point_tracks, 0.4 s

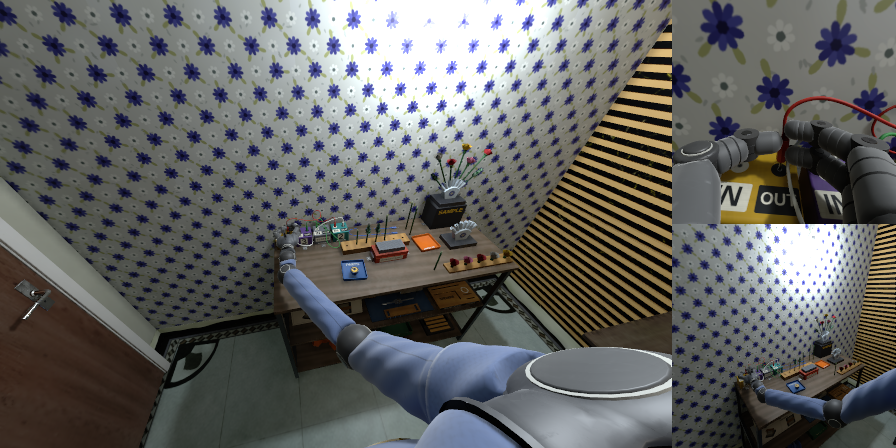R -271 16 1246, -18 -55 81, 98 -17 10, 2, tips 0 -13 159, 15 9 161, -15 12 161. Base. Head -20 38. Camera 900, 0 -78 -62
0: (286.4, 239.0, 1.149)
1: (284.3, 226.2, 1.245)
2: (288.3, 225.5, 1.247)
3: (0.000, -0.013, 0.159)
4: (0.015, 0.009, 0.161)
5: (-0.015, 0.012, 0.161)
base: (0.000, 0.000, 0.000)
head: (-0.352, 0.666)

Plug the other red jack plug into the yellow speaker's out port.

0: (286.5, 239.7, 1.150)
1: (284.6, 226.8, 1.247)
2: (288.2, 226.2, 1.249)
3: (0.000, -0.003, 0.153)
4: (0.015, 0.001, 0.156)
5: (-0.015, 0.003, 0.155)
